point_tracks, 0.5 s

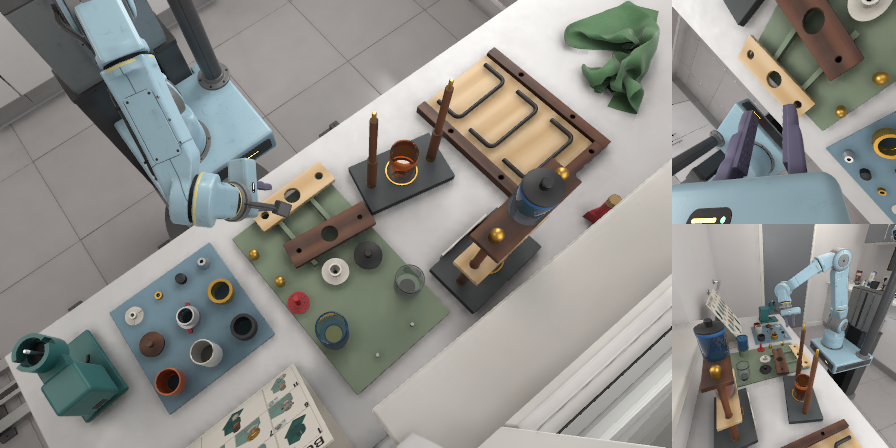R -134 -37 942, 44 1 90, 6 100 -4, 28. Base. Camera 1055, -5 -35 -93
0: (224.9, 200.2, 0.834)
1: (264.4, 191.1, 0.943)
2: (265.8, 215.9, 0.941)
base: (0.000, 0.000, 0.000)

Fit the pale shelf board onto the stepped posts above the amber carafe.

0: (210.3, 236.2, 0.924)
1: (247.9, 209.1, 1.025)
2: (265.0, 241.1, 1.011)
